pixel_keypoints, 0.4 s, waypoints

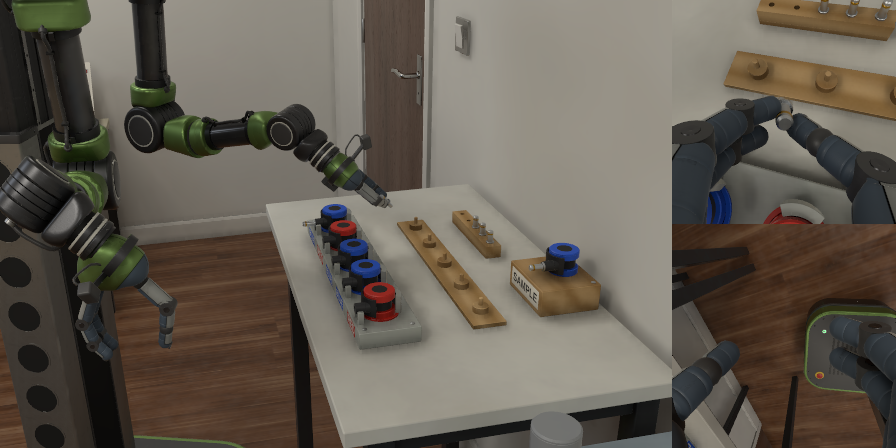R -270 158 1035, 17 91 37, -99 14 10, 62, tips 0 -40 146, 12 39 147, -12 39 146. L 87 -50 1557, 66 46 60, 38 48 -79, 7, tips 0 10 146, 12 -11 148, -12 -18 147. Base. Camera 1510, -3 -92 -39

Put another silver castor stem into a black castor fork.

R276554500330666500270678500t500500500i500501500m500500500 L432468493491485480489473474t500495498i500508497m500500500
